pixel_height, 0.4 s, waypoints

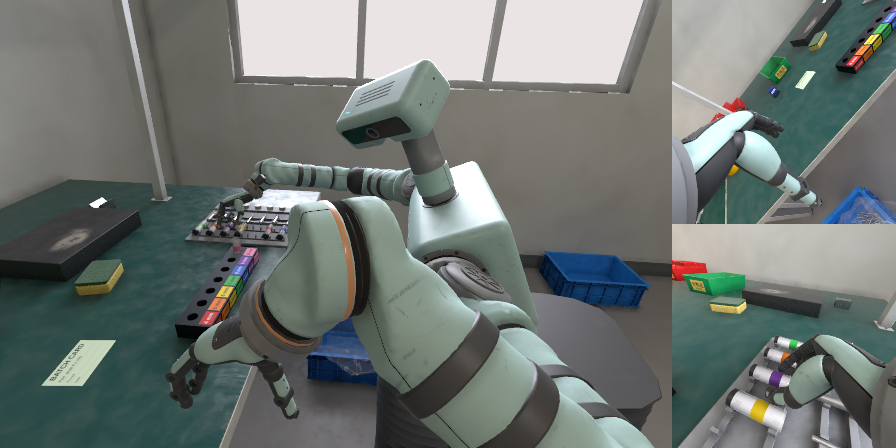R -302 468 932, -6 77 -64, -100 0 10, 14, tips 12 21 104, 13 58 105, 6 36 62. L -87 301 236, 0 100 0, 98 0 -20, 81, tips 13 10 103, 18 -89 104, 3 -90 105. Base. Camera 494, 1 44 90, 100 -1 0

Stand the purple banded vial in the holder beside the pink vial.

R227225026500500500492t500506500i499494500m500500500 B500500500
